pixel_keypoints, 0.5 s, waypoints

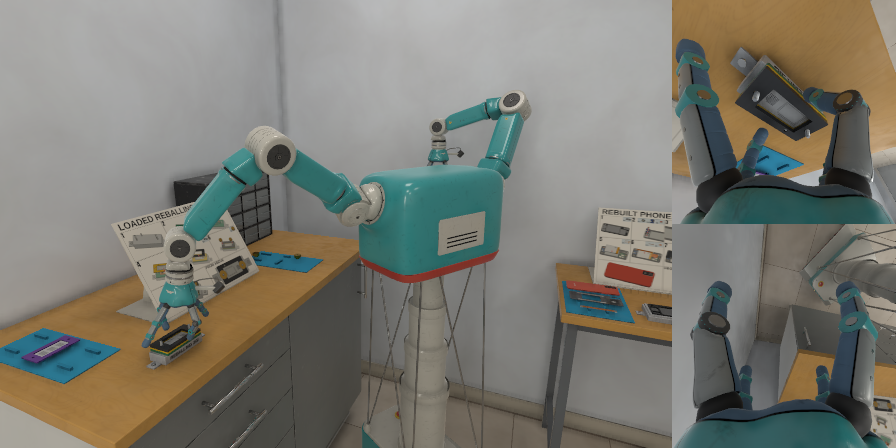R 421 -185 1717, 2 97 26, -85 15 -51, 126, tips 0 -73 123, 72 0 123, 0 72 123, -72 0 123. L -371 250 970, -11 96 24, 90 20 -39, 60, tips 0 36 123, 91 0 113, 0 -37 123, -91 0 113. Base. Camera 536, -2 -97 -26

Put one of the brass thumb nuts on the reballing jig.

R601389500i500500500 L336568490355646490328635495t500501500i506500495r495500496 B500500500
